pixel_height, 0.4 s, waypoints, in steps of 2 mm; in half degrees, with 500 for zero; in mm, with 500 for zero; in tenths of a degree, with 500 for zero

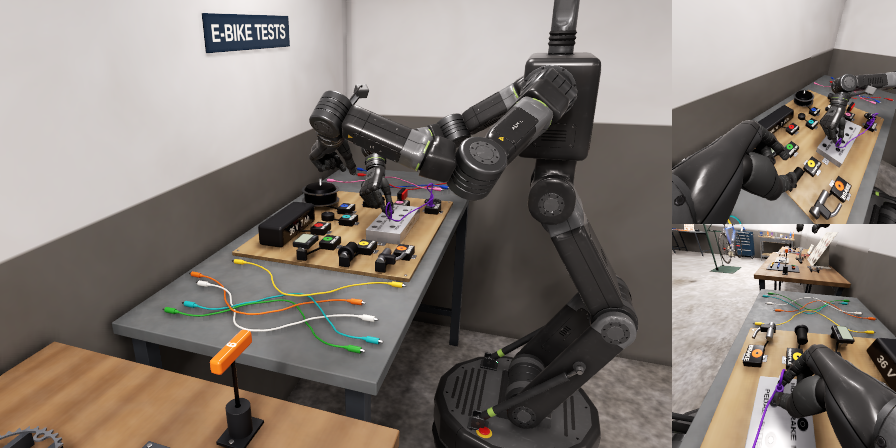R 145 502 1436, 43 86 -27, -59 4 -80, 0, tips 13 36 125, 16 58 126, 7 45 62, -10 44 55, -22 42 50. L 18 309 1195, 45 82 35, 63 -1 -78, 10, tips 15 -29 125, 15 -64 126, 6 -44 74, -10 -40 66, -21 -39 60. Base. Camera 1421, -1 35 94, 100 2 0

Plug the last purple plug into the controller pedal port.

R390214452499500494499t503518494i503481493r499500501l500500500 L346167556500500500501t500500500i499500500m500500499r500500499l500500499 B500500500
